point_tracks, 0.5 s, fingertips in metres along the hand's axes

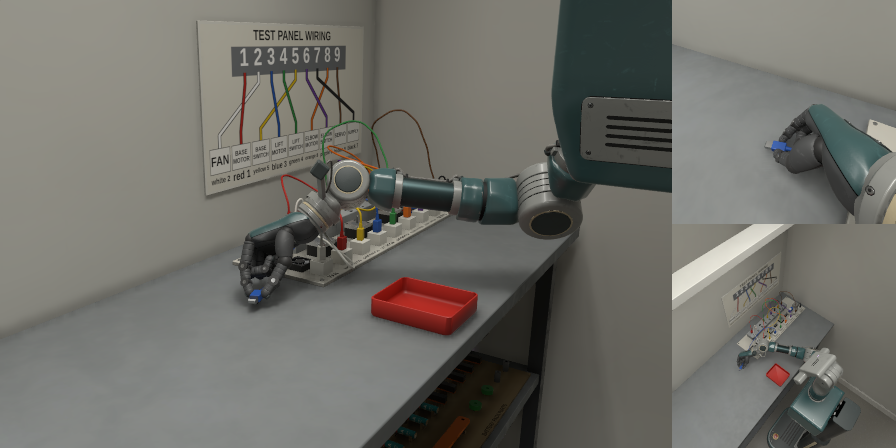R -119 100 989, -18 91 -37, -96 -8 26, 2, tips 15 35 124, 15 61 125, 7 44 67, -9 40 59, -21 40 53. Base. Camera 399, 1 -96 -28
0: (274.3, 217.2, 1.034)
1: (264.7, 289.0, 0.987)
2: (251.2, 287.4, 0.992)
3 thumb: (0.015, 0.035, 0.124)
4 index: (0.015, 0.061, 0.125)
5 middle: (0.007, 0.044, 0.067)
6 ring: (-0.009, 0.040, 0.059)
7 little: (-0.021, 0.040, 0.053)
base: (0.000, 0.000, 0.000)

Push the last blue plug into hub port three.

0: (271.2, 185.1, 1.023)
1: (271.8, 258.8, 0.988)
2: (258.8, 258.4, 0.989)
3 thumb: (0.017, 0.048, 0.120)
4 index: (0.017, 0.048, 0.121)
5 middle: (0.007, 0.045, 0.063)
6 ring: (-0.010, 0.041, 0.056)
7 little: (-0.021, 0.041, 0.051)
